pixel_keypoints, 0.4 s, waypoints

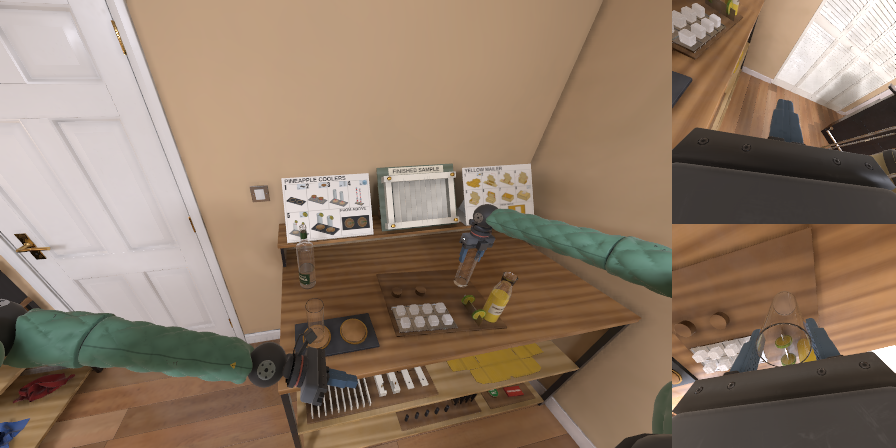R 565 147 947, 0 85 52, 100 -4 6, 60. L 38 383 545, 94 30 16, 9 22 -97, 0. Base. Camera 802, 0 -86 -52

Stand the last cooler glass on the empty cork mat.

R613522432598560437613559436 L468718500515740494514725507 B500500500
